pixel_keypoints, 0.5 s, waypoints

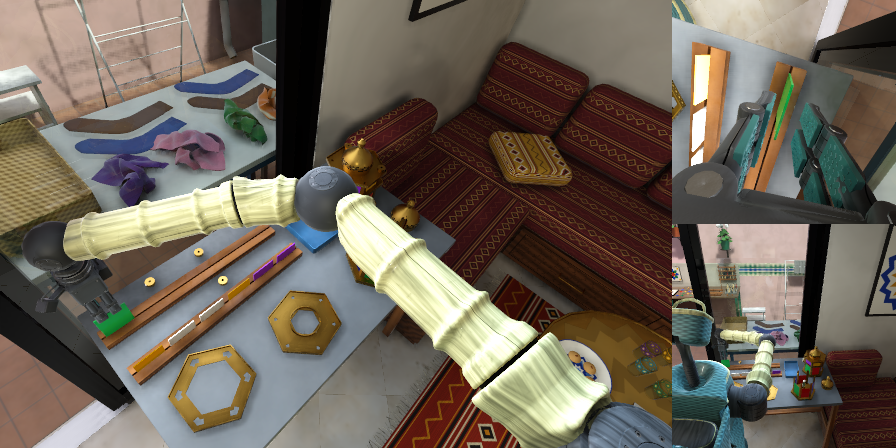R -520 182 816, -13 62 77, -73 -59 35, 29. Base. Camera 948, 13 -62 -77

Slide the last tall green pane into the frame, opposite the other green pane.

R254594542 B500500500
